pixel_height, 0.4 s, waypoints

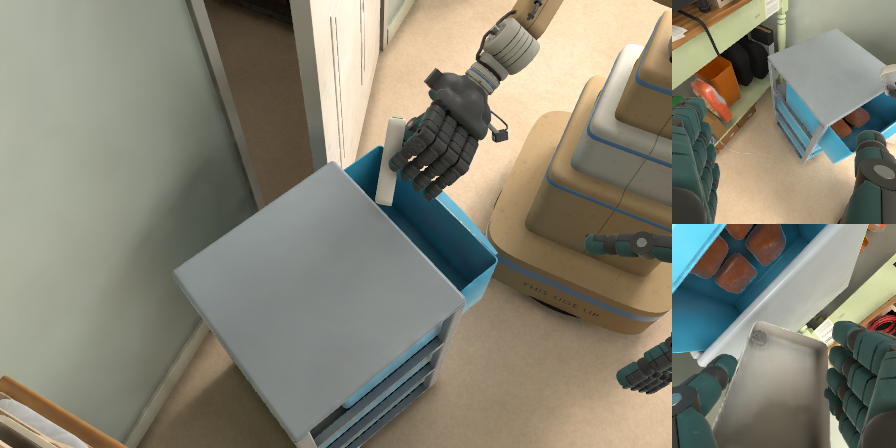R 84 984 626, -67 47 -57, 20 -63 -75, 102, tips 0 -66 180, 43 62 184, 14 62 184, -14 62 184, -43 62 184. L 342 818 287, -77 64 -9, -12 -1 99, 156, tips 0 97 180, 43 -93 183, 14 -93 183, -14 -93 183, -43 -93 183. Camera 1087, -4 89 46, 100 5 0

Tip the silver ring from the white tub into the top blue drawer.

R413163094519483532485t500512500i500494500m500494500r500494500l500494500 L624307269500500500500
